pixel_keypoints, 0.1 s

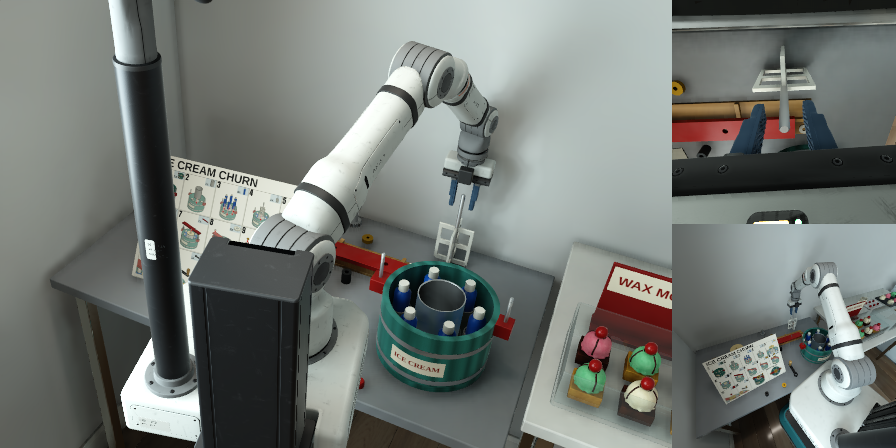R 304 -53 1662, -6 80 59, 93 26 -26, 37. Base. Camera 1852, 6 -80 -59

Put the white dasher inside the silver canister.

R633402500613461500636470500
